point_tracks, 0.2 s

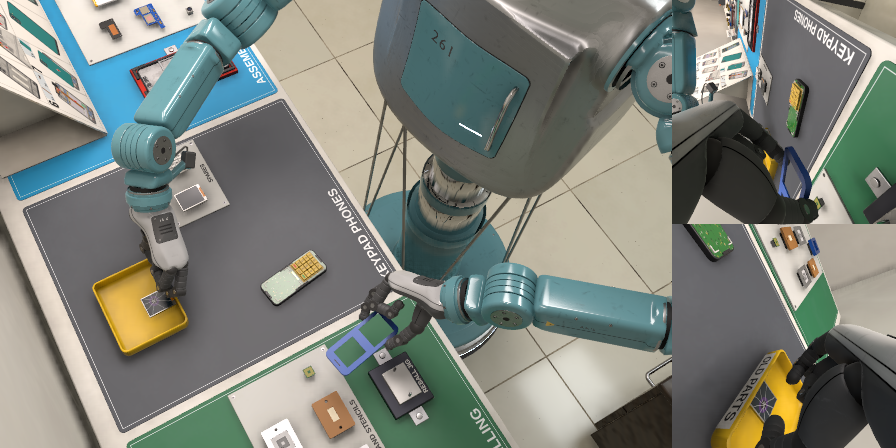R -279 83 1176, -37 58 73, 51 78 -36, 23, tips 16 21 106, 17 73 107, 6 44 74. L 63 153 1115, -55 69 47, 62 71 -32, 27, tips 17 -18 125, 15 -74 125, 6 -46 62. Base. Camera 1145, 5 -46 -89
0: (173.2, 232.2, 1.089)
1: (151.2, 265.2, 1.184)
2: (162.7, 287.1, 1.168)
3: (0.016, 0.021, 0.106)
4: (0.017, 0.073, 0.107)
5: (0.006, 0.044, 0.074)
10: (426.2, 272.6, 1.059)
11: (387.7, 338.2, 1.108)
12: (367.3, 314.3, 1.123)
13: (0.017, -0.018, 0.125)
14: (0.015, -0.074, 0.125)
15: (0.006, -0.046, 0.062)
base: (0.000, 0.000, 0.000)

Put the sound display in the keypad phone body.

0: (173.2, 203.2, 1.099)
1: (160.0, 235.7, 1.202)
2: (171.6, 256.6, 1.187)
4: (0.017, 0.071, 0.107)
10: (426.2, 272.2, 1.059)
11: (384.3, 333.9, 1.110)
12: (370.6, 317.9, 1.120)
13: (0.018, -0.036, 0.121)
14: (0.017, -0.057, 0.122)
